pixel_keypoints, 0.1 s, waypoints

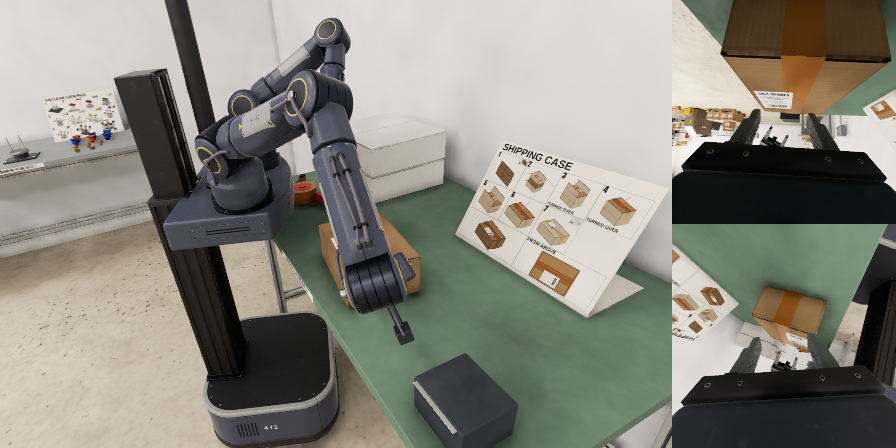R 90 105 739, 17 11 98, -85 52 9, 66. L 30 -50 1035, 21 91 -37, 98 -17 13, 66. Base. Camera 621, -9 -87 -48

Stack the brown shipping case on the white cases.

R541584500564563500526597500 L501414500525467499494475500 B491555541
